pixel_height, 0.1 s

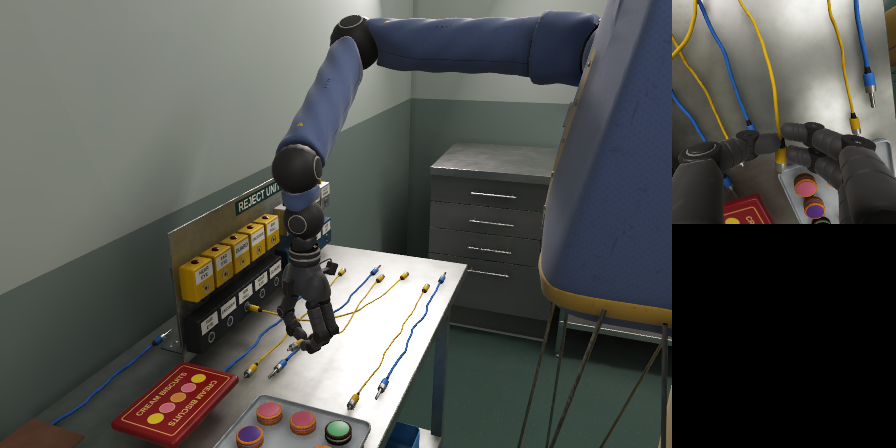R -71 614 978, -2 100 -3, 69 -1 -73, 2, tips 0 -16 158, 15 5 160, -15 13 160. Base. Camera 689, -1 35 94, 100 2 0

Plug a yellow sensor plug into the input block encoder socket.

R297335081501531500498t500506497i500495498m500494497 B500500500
